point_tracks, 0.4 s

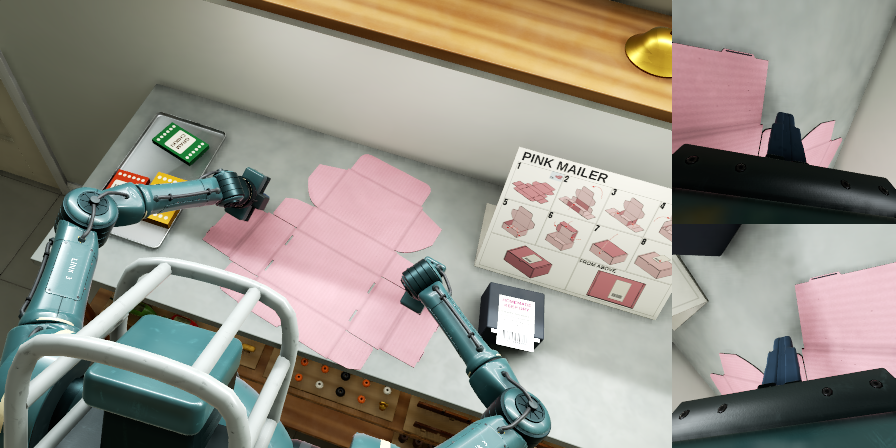R 195 146 1301, 17 20 96, -51 86 -9, 0. L -173 -61 1400, 24 5 97, 48 -87 -8, 0. Base. Camera 1186, 7 -54 -84
0: (422.0, 283.4, 1.185)
1: (425.5, 285.2, 1.302)
2: (421.0, 293.1, 1.300)
10: (242.3, 192.4, 1.284)
11: (264.1, 193.6, 1.399)
12: (260.1, 201.0, 1.401)
base: (0.000, 0.000, 0.000)

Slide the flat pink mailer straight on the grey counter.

0: (420.4, 288.1, 1.201)
1: (424.1, 289.3, 1.318)
2: (419.6, 297.1, 1.316)
10: (242.9, 197.7, 1.300)
11: (264.4, 198.3, 1.416)
12: (260.5, 205.6, 1.417)
